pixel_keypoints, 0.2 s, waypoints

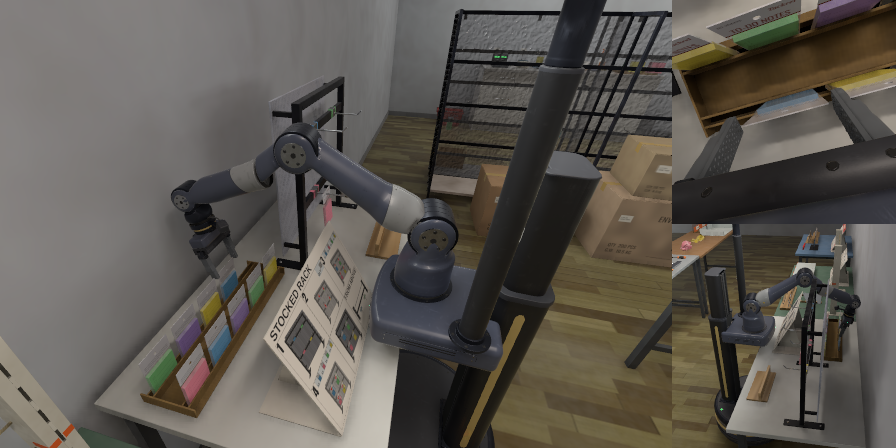R -327 118 957, 26 85 45, -26 51 -82, 90. Base. Camera 749, 1 -85 -53

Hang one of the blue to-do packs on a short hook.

R373513507399547506379581507 B500500500
